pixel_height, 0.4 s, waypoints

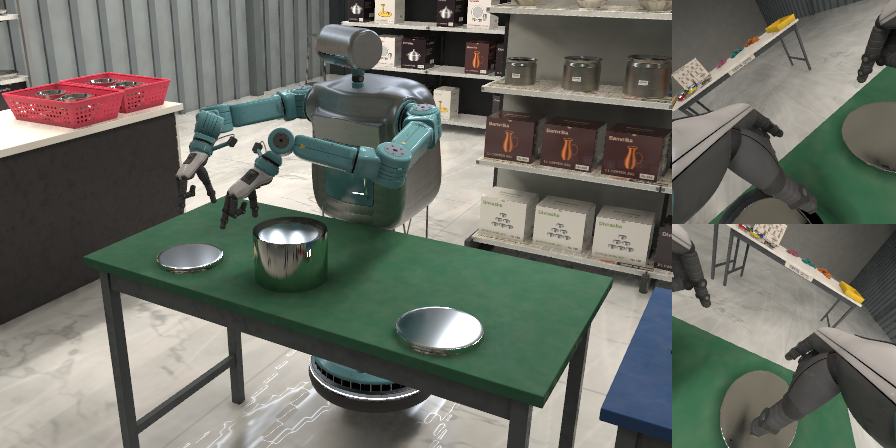R -376 638 1805, 17 97 -15, -66 0 -75, 65, tips 15 -7 124, 15 101 125, 6 44 75. L -249 638 1691, -16 98 15, 67 -1 75, 64, tips 15 7 124, 15 -99 126, 6 -44 74. Base. Camera 803, 0 36 93, 100 1 0

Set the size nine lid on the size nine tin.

R170219101500500500499t500500500i500500500m500500500 L212235101500500500500t500500500i500498500m500500500 B500500500
